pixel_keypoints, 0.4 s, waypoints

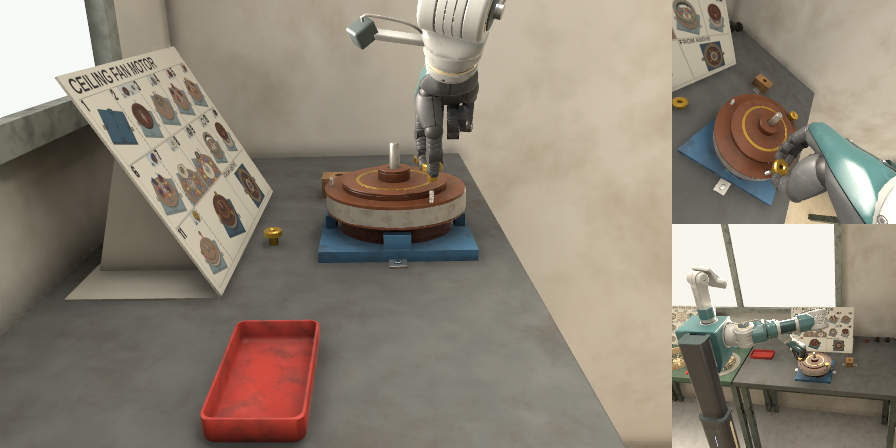R 124 -79 805, 4 94 33, 4 -33 94, 17, tips 15 31 124, 24 62 126, 5 63 125, -10 42 56, -22 42 51. Base. Camera 332, -4 -94 -34

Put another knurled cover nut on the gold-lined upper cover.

R595268499595413509593407492t502518495i498492498m500492497r500500500l501499501 B500500500
